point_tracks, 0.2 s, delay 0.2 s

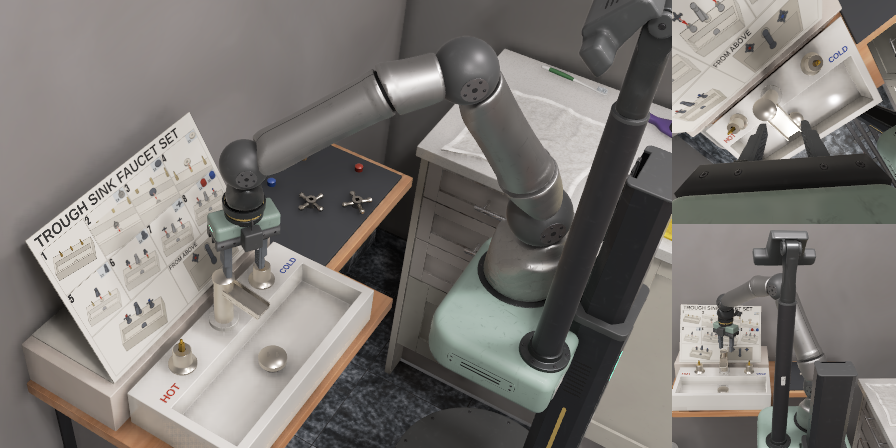R -157 70 1571, -7 72 69, 90 -26 36, 47. Camera 1382, 7 -72 -69
0: (242.9, 212.4, 1.489)
1: (224.0, 269.4, 1.559)
2: (261.1, 258.6, 1.584)

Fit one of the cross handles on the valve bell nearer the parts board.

0: (279.4, 189.3, 1.564)
1: (258.9, 242.2, 1.639)
2: (295.9, 236.8, 1.655)
